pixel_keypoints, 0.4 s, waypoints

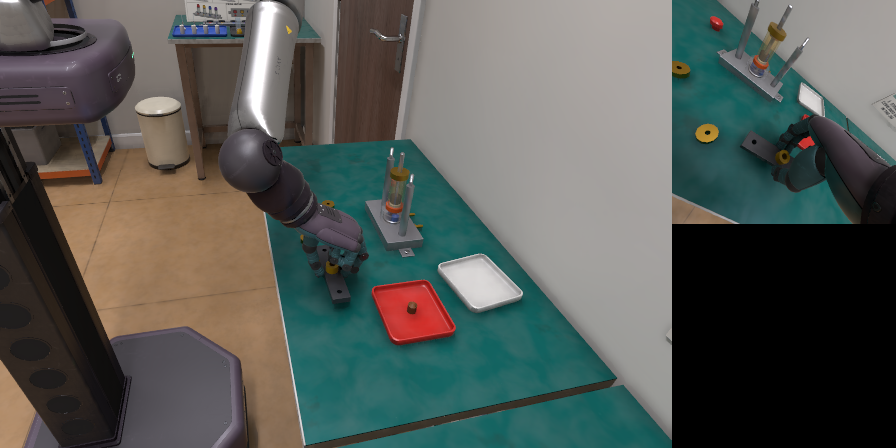R -6 70 667, -5 81 59, 97 -10 22, 23, tips 15 28 124, 24 66 126, 6 66 125, -10 43 56, -22 42 51. Base. Camera 485, 5 -81 -59

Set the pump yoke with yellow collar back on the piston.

R512429496498528499515525494t502516495i499491498m499492497r500500500l500500501 B500500500
